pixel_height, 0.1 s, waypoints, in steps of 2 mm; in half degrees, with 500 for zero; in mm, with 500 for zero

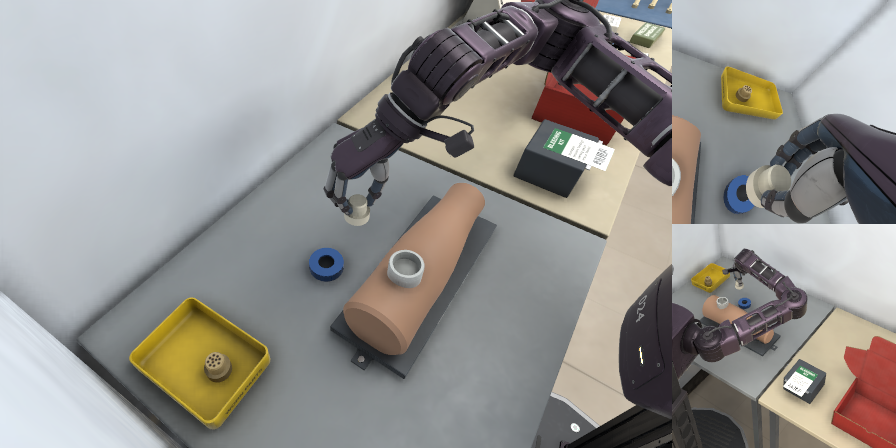R 29 413 393, -1 100 0, -96 -1 -27, 19, tips 12 22 105, 20 54 105, 5 53 105, -8 34 48, -18 35 44. Camera 1368, 0 76 65, 100 0 0

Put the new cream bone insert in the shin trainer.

R395211494500480499486t501517496i499493498m499493497r500501499l500500500
